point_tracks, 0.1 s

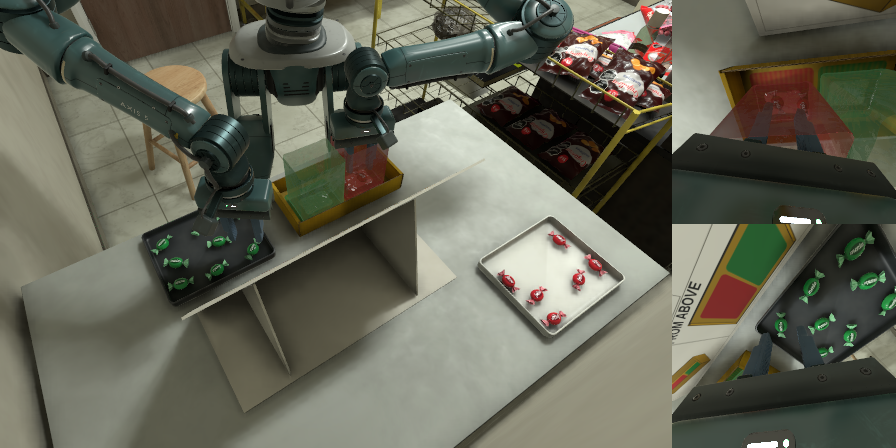R -158 17 715, -2 60 80, -100 -5 2, 36. L 47 -121 826, -1 59 81, -97 18 -14, 31. Base. Camera 652, 1 -59 -81
0: (231.9, 186.9, 0.619)
1: (260.5, 233.5, 0.715)
2: (228.9, 231.7, 0.716)
10: (361.7, 115.6, 0.729)
11: (346.1, 165.2, 0.822)
12: (370.3, 161.2, 0.829)
base: (0.000, 0.000, 0.000)

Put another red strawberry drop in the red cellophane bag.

10: (362.7, 103.3, 0.707)
11: (346.5, 155.7, 0.801)
12: (371.4, 151.6, 0.808)
